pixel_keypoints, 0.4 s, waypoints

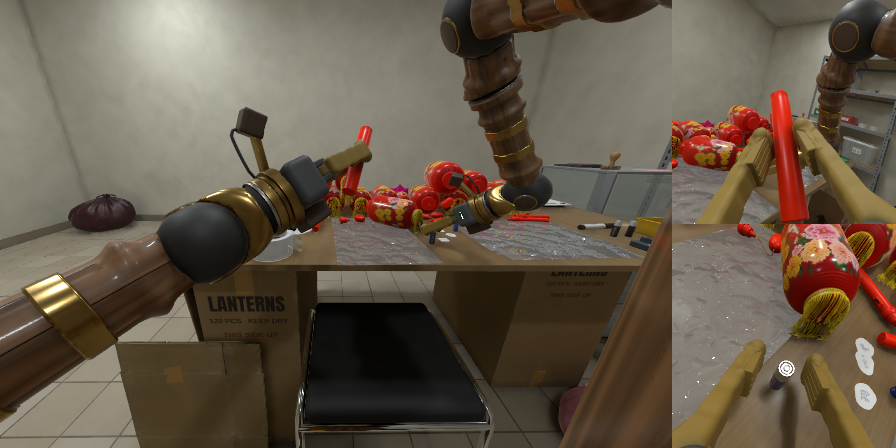R 255 8 597, -46 32 83, 83 -17 53, 35. L 23 -90 319, 68 -51 53, 49 -22 -84, 18. Head -46 18. Camera 241, 1 -95 -32

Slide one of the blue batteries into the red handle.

R641477500593504513599501488 L447460500521395514510409487
